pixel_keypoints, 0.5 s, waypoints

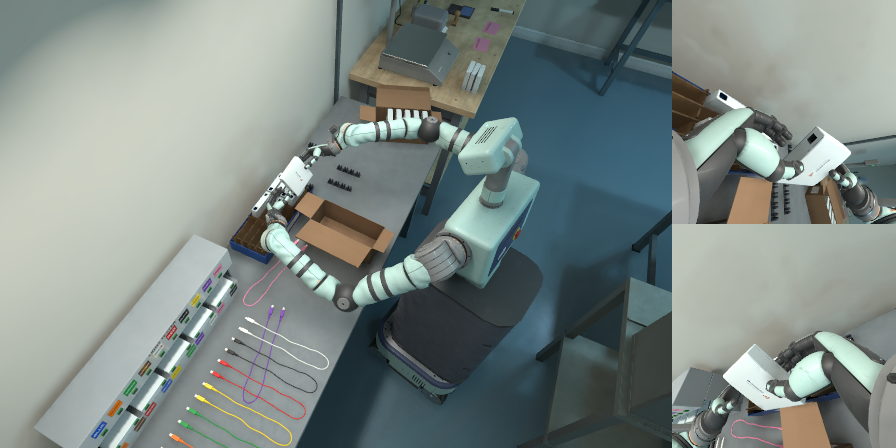R -114 -204 1508, -53 78 -34, -71 -19 67, 18, tips 13 24 105, 20 54 105, 6 54 105. L -175 -111 1469, 52 -79 33, 71 19 -67, 31, tips 12 -18 104, 20 -62 105, 5 -61 105. Base. Camera 1348, 3 -58 -81

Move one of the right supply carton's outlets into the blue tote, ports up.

R485376500469413503464412497t502516495i499491497m500493498 L434483510457443510450441505t500495500i500506500m500506500 B500500500
